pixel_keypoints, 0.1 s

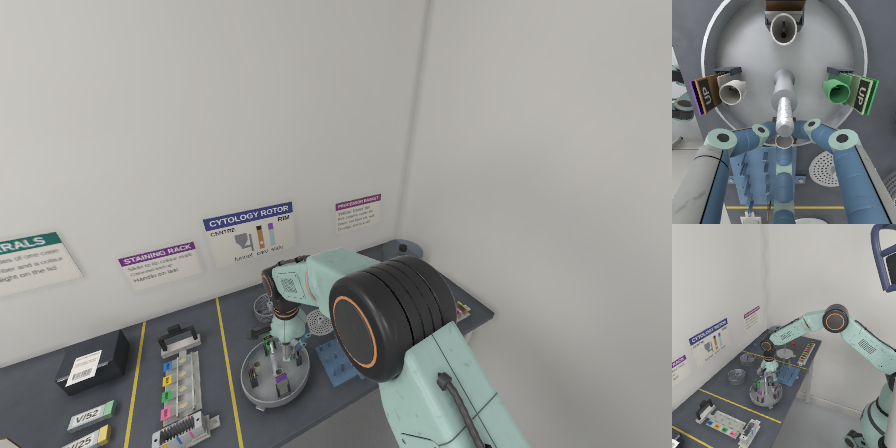R -120 342 691, 0 87 49, 3 -49 87, 15, tips 0 -16 146, 14 8 146, -13 8 146. Base. Head -5 30. Camera 720, 0 -87 -49

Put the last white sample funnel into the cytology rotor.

R451641501455691510457681492t501509496i489491493m509495496
